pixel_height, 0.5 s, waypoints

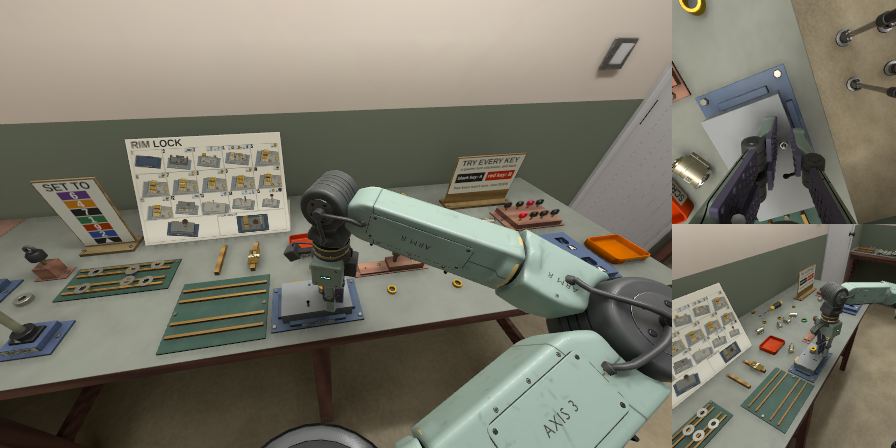R -9 435 301, 0 100 0, -20 0 -98, 14. Base. Camera 490, 0 61 79, 100 0 0

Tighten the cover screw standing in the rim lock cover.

R330297055500460500493 B500500500
